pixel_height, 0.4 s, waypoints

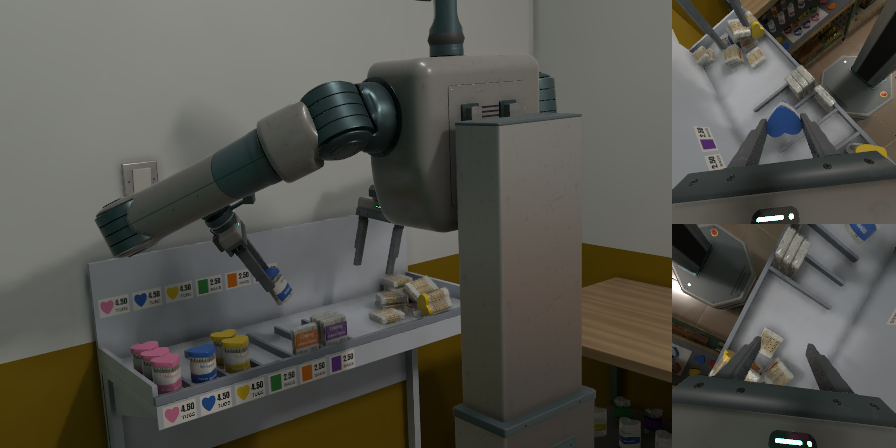R 70 479 1936, -21 98 -4, -82 -15 55, 84. L -187 461 1784, 49 84 23, 14 18 -97, 60. Base. Camera 630, -1 19 98, 100 5 0

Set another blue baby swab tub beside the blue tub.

R385285093499550476500 L226290165508555539498 B500500500
